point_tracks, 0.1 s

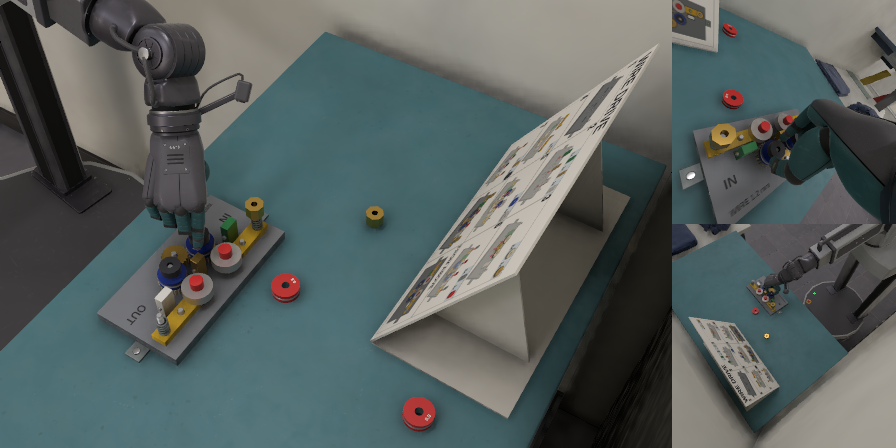R -182 4 1057, -1 63 78, 6 78 -63, 10, tips 14 26 122, 15 70 123, 7 33 73, -8 28 66, -17 32 59. Base. Camera 890, 1 -63 -77
0: (184.7, 163.4, 0.963)
1: (197.4, 217.4, 1.066)
2: (196.4, 235.0, 1.047)
3: (0.014, 0.026, 0.122)
4: (0.015, 0.070, 0.123)
5: (0.007, 0.033, 0.073)
6: (-0.008, 0.028, 0.066)
7: (-0.017, 0.032, 0.059)
base: (0.000, 0.000, 0.000)

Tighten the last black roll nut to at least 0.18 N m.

0: (183.2, 163.3, 0.963)
1: (191.1, 217.7, 1.066)
2: (201.7, 235.0, 1.047)
3: (0.014, 0.024, 0.122)
4: (0.015, 0.072, 0.123)
5: (0.007, 0.035, 0.083)
6: (-0.008, 0.029, 0.073)
7: (-0.017, 0.031, 0.066)
